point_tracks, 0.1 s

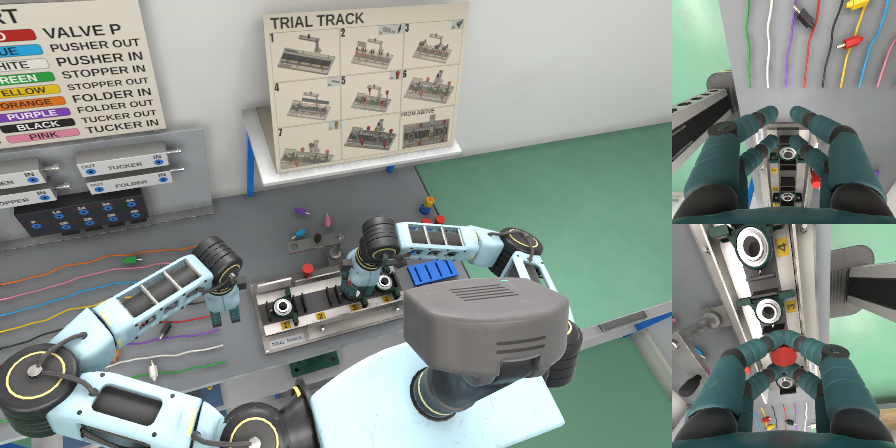R 39 141 1075, -21 51 83, 15 86 -49, 0, tips 19 -4 129, 19 5 130, -19 5 129, -19 -5 129. L -238 178 987, -15 52 84, -29 -84 46, 11, tips 19 14 131, 19 -14 131, -19 -14 131, -19 14 131. Base. Camera 1107, 15 -52 -84
0: (365.8, 261.0, 0.975)
1: (351.2, 280.3, 1.080)
2: (352.6, 288.3, 1.070)
3: (0.019, -0.004, 0.129)
4: (0.019, 0.005, 0.130)
5: (-0.019, 0.005, 0.129)
6: (-0.019, -0.005, 0.129)
10: (219.1, 284.0, 0.886)
11: (221.1, 300.3, 0.994)
12: (223.7, 313.9, 0.979)
13: (0.019, 0.014, 0.131)
14: (0.019, -0.014, 0.131)
15: (-0.019, -0.014, 0.131)
16: (-0.019, 0.014, 0.131)
base: (0.000, 0.000, 0.000)

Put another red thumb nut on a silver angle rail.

0: (346.7, 281.2, 0.950)
1: (331.9, 301.0, 1.051)
2: (335.8, 308.7, 1.043)
3: (0.019, 0.020, 0.112)
4: (0.019, -0.032, 0.100)
5: (-0.019, -0.031, 0.101)
6: (-0.019, 0.030, 0.101)
10: (219.1, 284.0, 0.885)
11: (221.1, 300.3, 0.994)
12: (223.7, 313.9, 0.979)
15: (-0.019, -0.013, 0.131)
